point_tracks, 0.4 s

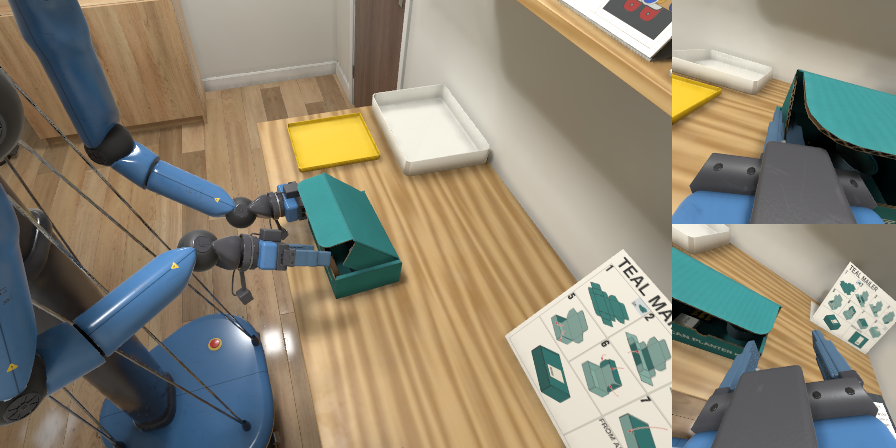R -41 62 845, 90 7 42, 42 9 -91, 77. L -18 -77 1073, 94 -22 27, 35 66 -67, 7. Base. Camera 867, -2 -66 -75
0: (255.4, 251.9, 0.795)
1: (305.9, 250.6, 0.889)
2: (324.1, 258.1, 0.801)
10: (281.9, 202.7, 1.041)
11: (329.6, 196.0, 1.064)
12: (326.1, 189.5, 1.082)
base: (0.000, 0.000, 0.000)

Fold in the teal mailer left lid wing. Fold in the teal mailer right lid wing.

0: (257.8, 223.7, 0.783)
1: (299.7, 236.6, 0.890)
2: (326.0, 231.2, 0.812)
10: (282.0, 202.6, 1.041)
11: (329.3, 195.1, 1.067)
12: (326.6, 190.3, 1.080)
